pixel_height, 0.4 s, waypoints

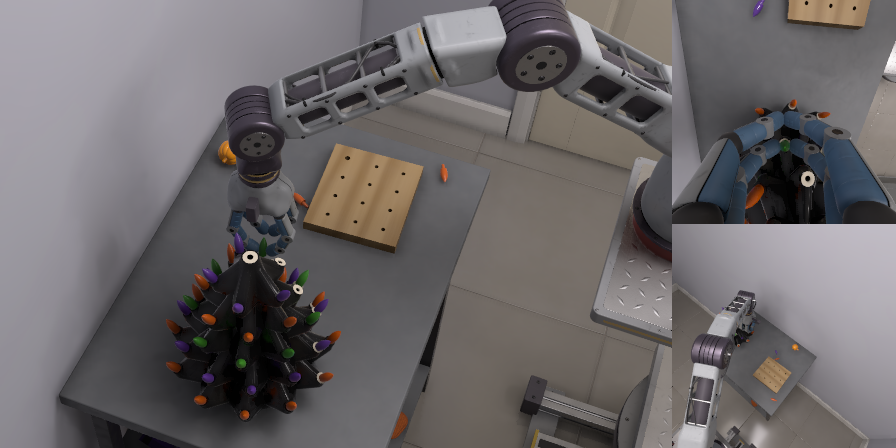R -46 1355 1012, 5 100 0, 98 -5 -21, 0, tips 18 -6 146, 18 7 146, -18 13 147, -18 -12 147. Camera 1545, 4 79 61, 100 -4 0

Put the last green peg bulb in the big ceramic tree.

R264239186500500500501t500502499i500495498m500494498r500506498
